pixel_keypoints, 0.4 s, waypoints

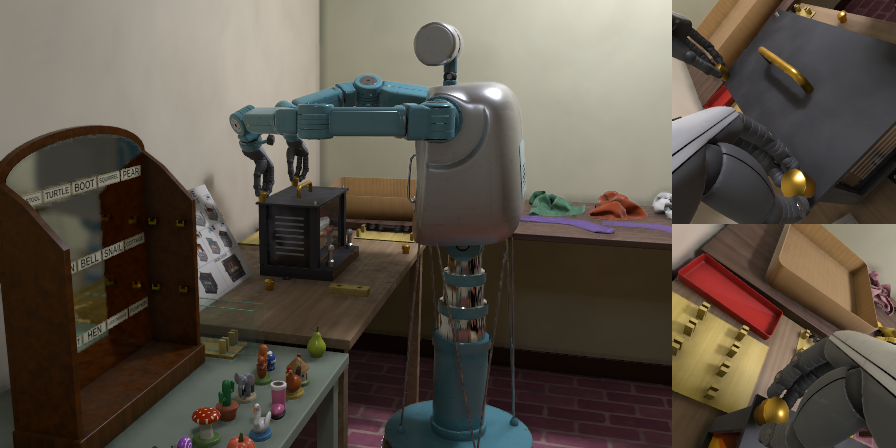R -133 -151 2480, -11 99 5, 51 2 86, 21, tips 13 27 124, 24 62 125, 7 64 124. L -217 -92 2215, -9 100 3, -36 0 -93, 20, tips 14 -29 124, 24 -67 126, 6 -62 124. Base. Camera 644, 0 -98 -22

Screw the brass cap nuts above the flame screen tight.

R458374502457430497459430503t497498500i500504500m500502499 L424390501425451498425451503t505503500i500498500m500497501 B500500500
